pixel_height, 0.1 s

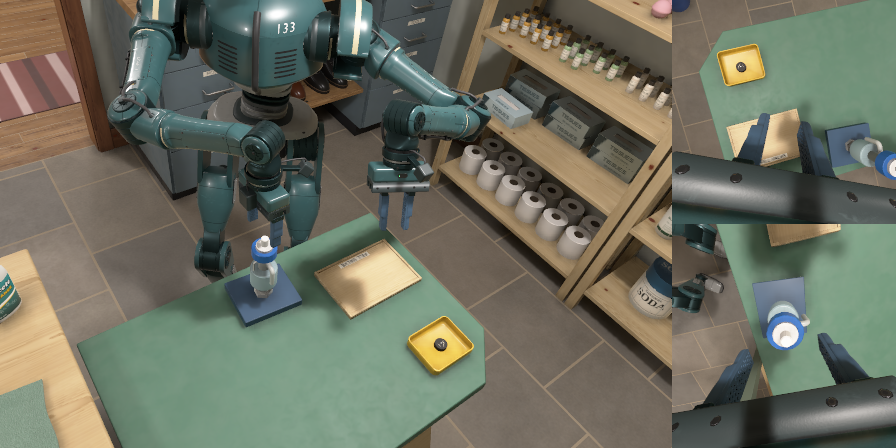R -55 807 750, 2 100 -4, 60 -5 -80, 76. L 200 755 740, 6 93 -37, -99 0 -15, 34. Base. Camera 1038, 8 72 69, 99 -11 0

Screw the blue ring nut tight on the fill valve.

R258213251487500492500 L393222284 B500500500
